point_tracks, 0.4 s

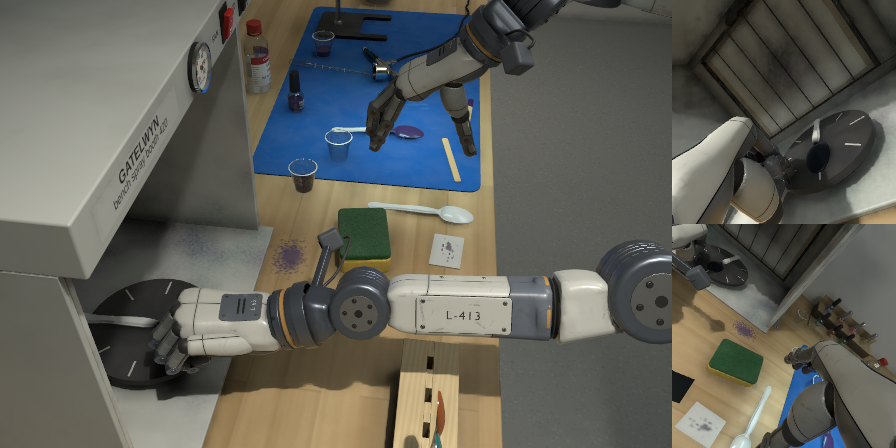R 108 -101 865, 1 75 66, -99 -9 12, 96, tips 15 -12 123, 21 106 124, 4 106 125, -13 107 122, -28 104 102. L -172 141 739, -57 62 54, 82 43 38, 0, tips 22 -44 80, 18 -48 125, 6 -44 74, -10 -40 66, -22 -39 60. Camera 623, -1 -75 -66
0: (429.3, 56.0, 0.785)
1: (467.9, 146.8, 0.858)
2: (375.3, 139.3, 0.871)
3: (0.015, -0.012, 0.123)
4: (0.021, 0.106, 0.124)
5: (0.004, 0.106, 0.125)
6: (-0.013, 0.107, 0.122)
7: (-0.028, 0.104, 0.102)
10: (229.6, 291.1, 0.675)
11: (183.0, 357.5, 0.743)
12: (166.2, 350.8, 0.735)
13: (0.022, -0.044, 0.080)
14: (0.018, -0.048, 0.125)
15: (0.006, -0.044, 0.074)
16: (-0.010, -0.040, 0.066)
17: (-0.022, -0.039, 0.060)

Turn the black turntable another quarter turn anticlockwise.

0: (429.1, 56.2, 0.786)
1: (467.7, 146.9, 0.858)
2: (375.1, 139.5, 0.872)
10: (229.7, 290.9, 0.674)
11: (183.5, 357.5, 0.743)
12: (166.5, 350.8, 0.735)
14: (0.017, -0.049, 0.125)
15: (0.006, -0.043, 0.074)
17: (-0.022, -0.038, 0.060)
